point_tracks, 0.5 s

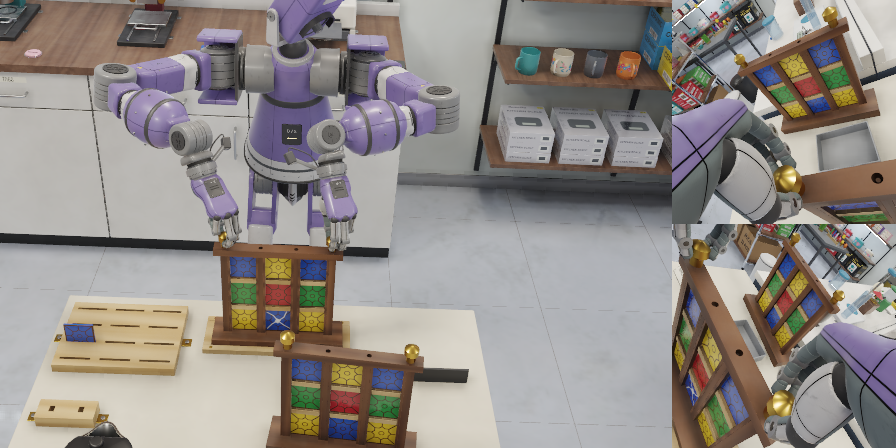R -238 26 1794, -5 81 58, 58 50 -65, 20, tips 16 30 124, 23 65 125, 6 65 125, -10 41 57. L -8 35 1799, -5 81 58, -36 -56 75, 20, tips 14 -30 124, 23 -65 125, 6 -64 124, -10 -41 57. Base. Camera 1367, 5 -81 -58
0: (221.9, 188.3, 1.724)
1: (219.0, 230.4, 1.807)
2: (228.3, 239.9, 1.781)
3: (0.016, 0.030, 0.124)
4: (0.023, 0.065, 0.125)
5: (0.006, 0.065, 0.125)
6: (-0.010, 0.041, 0.057)
10: (334.4, 192.8, 1.729)
11: (328.1, 234.2, 1.814)
12: (334.9, 244.9, 1.784)
13: (0.014, -0.030, 0.124)
14: (0.023, -0.065, 0.125)
15: (0.006, -0.064, 0.124)
16: (-0.010, -0.041, 0.057)
base: (0.000, 0.000, 0.000)

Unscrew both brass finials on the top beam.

0: (221.6, 188.3, 1.723)
1: (218.1, 234.3, 1.795)
2: (229.4, 235.9, 1.792)
3: (0.017, 0.050, 0.118)
4: (0.023, 0.056, 0.123)
5: (0.005, 0.055, 0.121)
6: (-0.010, 0.042, 0.056)
10: (333.6, 192.6, 1.728)
11: (325.9, 237.8, 1.801)
12: (336.7, 241.1, 1.793)
13: (0.018, -0.050, 0.117)
14: (0.022, -0.055, 0.122)
15: (0.005, -0.056, 0.121)
16: (-0.010, -0.042, 0.057)
